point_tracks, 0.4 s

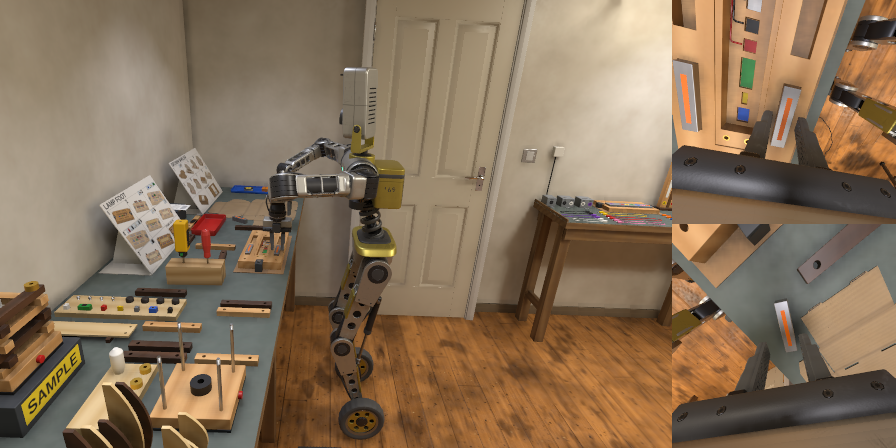R -249 -58 1991, -5 93 35, -92 -18 35, 38. L -237 92 1666, -5 94 35, 100 4 3, 29. Base. Camera 742, 5 -93 -35
0: (283.7, 187.2, 1.949)
1: (289.0, 212.1, 1.981)
2: (278.4, 210.1, 2.001)
10: (276.6, 217.8, 1.625)
11: (282.6, 246.0, 1.667)
12: (270.4, 245.5, 1.665)
base: (0.000, 0.000, 0.000)

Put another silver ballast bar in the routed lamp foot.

0: (283.0, 190.1, 1.955)
1: (288.1, 214.9, 1.987)
2: (277.7, 212.9, 2.008)
10: (277.5, 201.5, 1.592)
11: (283.4, 230.8, 1.632)
12: (271.2, 229.8, 1.635)
